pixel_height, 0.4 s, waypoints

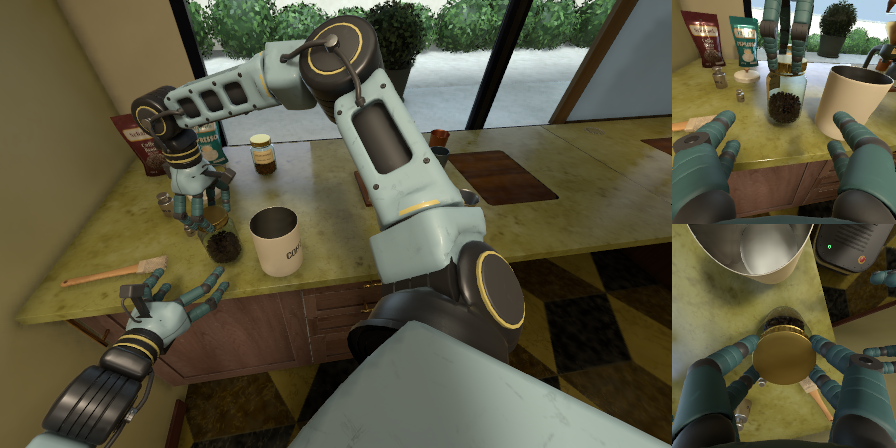R -272 387 432, 1 100 0, -22 0 -98, 49, tips 19 -32 130, 19 33 131, -19 33 131, -19 -33 131. L -279 433 295, 3 26 97, 100 -6 -2, 102, tips 19 59 131, 19 -59 131, -19 -59 131, -19 59 131. Camera 536, 0 69 72, 100 0 0

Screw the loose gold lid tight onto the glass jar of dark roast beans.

R207228123500493500486t499530491i503452477m503452476r503547476 L201276069511498507499t500500500i500500500m500500500r500500500
